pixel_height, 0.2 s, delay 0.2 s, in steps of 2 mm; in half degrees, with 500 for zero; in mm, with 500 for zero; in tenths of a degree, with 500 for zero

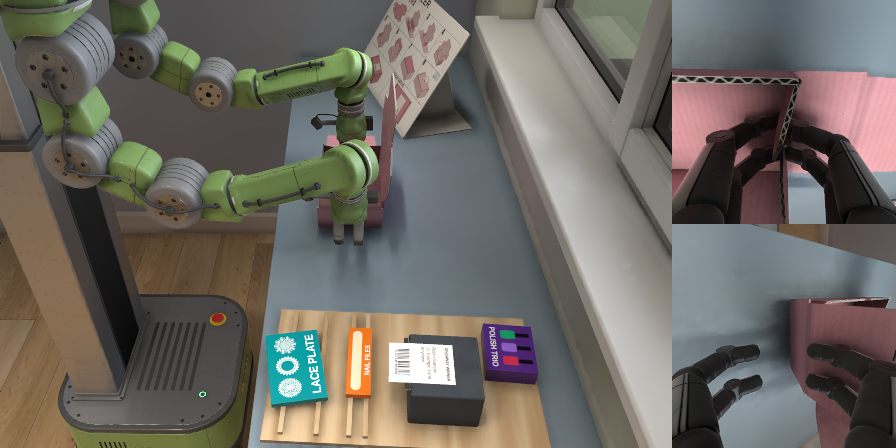R 22 808 998, 1 85 53, 2 -53 85, 46, tips 18 -31 131, 18 31 131, -18 31 131, -18 -32 131. L 34 869 1266, 3 100 -1, 3 1 100, 0, tips 18 1 143, 18 -13 143, -18 -7 139, -18 7 139. Base. Camera 1623, 0 64 77, 100 0 0

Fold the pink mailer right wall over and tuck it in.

R349193410500500500499t500500500i500501500m500500500r500500500 L351169373500500501500t501490494i500514495m500515492r500486493
